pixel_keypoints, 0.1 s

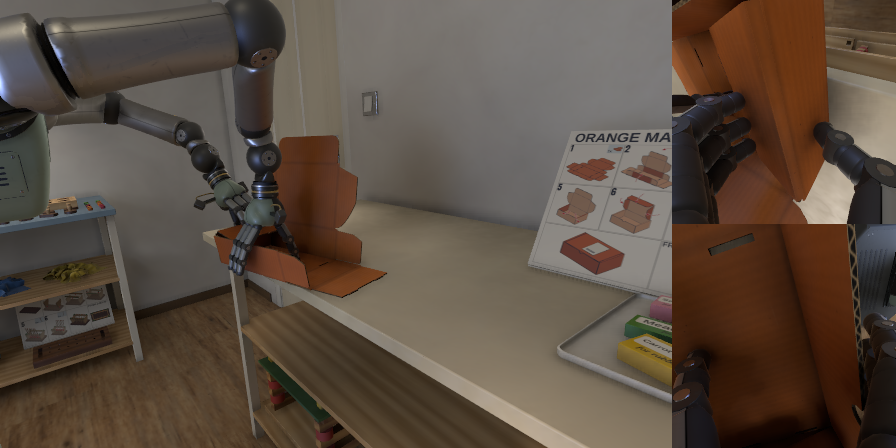R -159 84 953, -1 98 20, -81 11 -57, 126, tips 0 -76 145, 23 74 147, 0 74 147, -23 75 146. L -222 15 1080, 55 82 -16, -36 41 84, 54, tips 0 35 145, 23 -41 147, 0 -37 146, -23 -33 147. Base. Camera 326, -7 -97 -24

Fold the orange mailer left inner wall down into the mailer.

R431480504457552498402564503t500504501i500500500m500500500r500499501 L390454508414513496416499509t500494499i500504500m500502500r500502500
